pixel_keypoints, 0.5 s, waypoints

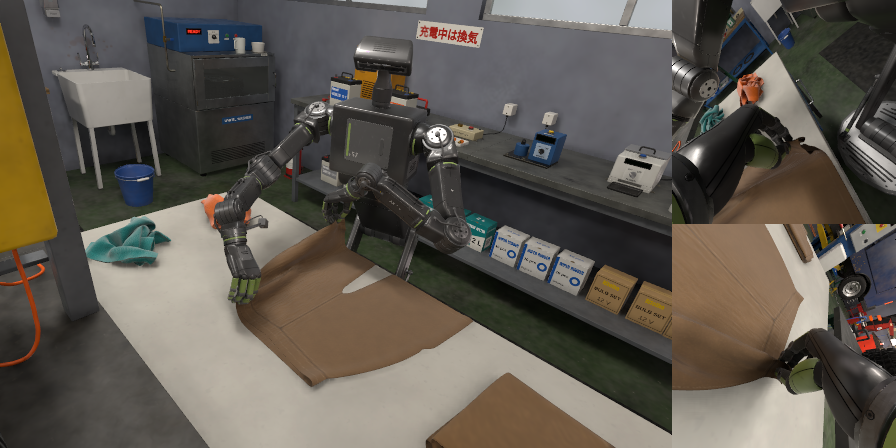R -244 189 1086, -26 92 29, 69 39 -61, 0, tips 17 44 122, 21 60 126, 3 58 125, -13 52 122, -28 54 109. L 7 -13 1358, -11 87 49, 74 40 -55, 0, tips 15 -47 121, 22 -59 126, 5 -58 125, -12 -52 121, -28 -54 109. Base. Camera 1549, 8 -88 -47

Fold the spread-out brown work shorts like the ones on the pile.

R419540493406600489411605489t504536477i498473488m502489494r500501500l500501500 L518434462515487465511484465t507468479i497526488m500513494r500500500l500499500 B500500500
